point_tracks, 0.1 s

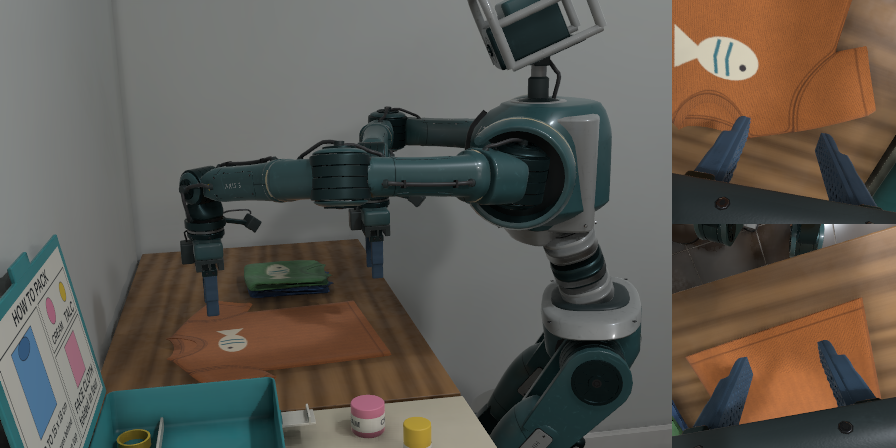R 74 81 1488, 4 97 25, 10 25 -96, 61. L -219 137 1363, 4 97 25, 22 23 -95, 61. Base. Camera 579, -3 -97 -24
0: (371.8, 204.2, 1.458)
1: (370.6, 258.9, 1.527)
2: (376.9, 271.6, 1.449)
10: (205.2, 235.2, 1.333)
11: (212.1, 308.9, 1.324)
12: (208.9, 293.6, 1.401)
base: (0.000, 0.000, 0.000)

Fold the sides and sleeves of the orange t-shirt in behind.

0: (370.5, 219.9, 1.443)
1: (368.5, 274.9, 1.510)
2: (376.4, 287.7, 1.435)
10: (199.6, 244.0, 1.339)
11: (206.0, 317.2, 1.331)
12: (203.2, 302.2, 1.405)
